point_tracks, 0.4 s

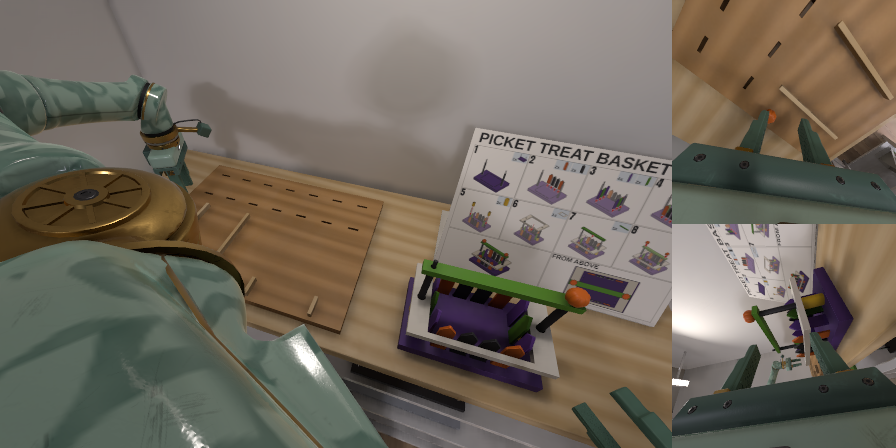R 350 240 379, -30 -69 66, 0 69 72, 70. L -365 -89 705, 0 70 72, 19 70 -69, 42. Base. Head 54 47. Camera 1371, 0 -69 -73
0: (708.3, 535.3, 0.301)
1: (628.5, 398.0, 0.347)
2: (581.9, 414.1, 0.412)
10: (163.6, 141.9, 0.619)
11: (182.3, 194.5, 0.684)
12: (186.4, 178.8, 0.726)
base: (0.000, 0.000, 0.000)
head: (0.938, 0.815)

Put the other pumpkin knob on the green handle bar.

0: (707.9, 535.3, 0.301)
1: (628.3, 398.1, 0.347)
2: (581.7, 414.2, 0.412)
10: (158.1, 149.5, 0.653)
11: (176.2, 198.9, 0.717)
12: (180.4, 183.5, 0.760)
